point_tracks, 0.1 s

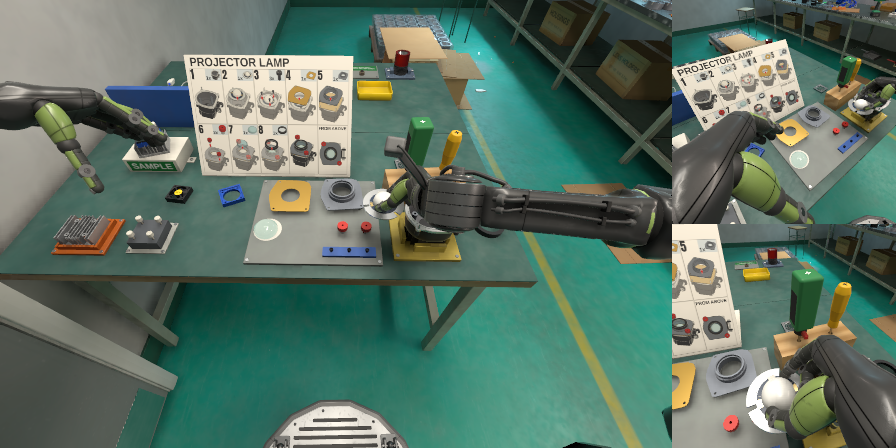R 102 -52 586, -48 28 83, 54 -66 53, 23, tips 15 20 124, 16 71 125, 6 45 63, -10 43 56, -22 42 51. L -298 -94 419, 54 67 50, -35 72 -60, 96, tips 15 12 123, 21 -106 124, 4 -106 125, -13 -107 122, -28 -104 102. Base. Head -1 51. Camera 553, 0 -63 -78
0: (430.7, 172.0, 0.486)
1: (380.8, 203.9, 0.574)
2: (390.4, 190.8, 0.597)
3: (0.015, 0.020, 0.124)
4: (0.016, 0.071, 0.125)
5: (0.006, 0.045, 0.063)
6: (-0.010, 0.043, 0.056)
7: (-0.022, 0.042, 0.051)
10: (39.9, 80.4, 0.358)
11: (93.6, 183.4, 0.384)
12: (156.4, 135.5, 0.453)
13: (0.015, 0.012, 0.123)
14: (0.021, -0.106, 0.124)
15: (0.004, -0.106, 0.125)
16: (-0.013, -0.107, 0.122)
17: (-0.028, -0.104, 0.102)
base: (0.000, 0.000, 0.000)
head: (-0.015, 0.887)

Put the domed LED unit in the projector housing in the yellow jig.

0: (458.7, 170.2, 0.483)
1: (406.6, 198.5, 0.579)
2: (413.2, 190.4, 0.593)
3: (0.016, 0.033, 0.122)
4: (0.017, 0.058, 0.123)
6: (-0.010, 0.042, 0.056)
7: (-0.021, 0.042, 0.052)
10: (40.0, 80.3, 0.358)
11: (93.8, 183.3, 0.384)
12: (156.5, 135.4, 0.453)
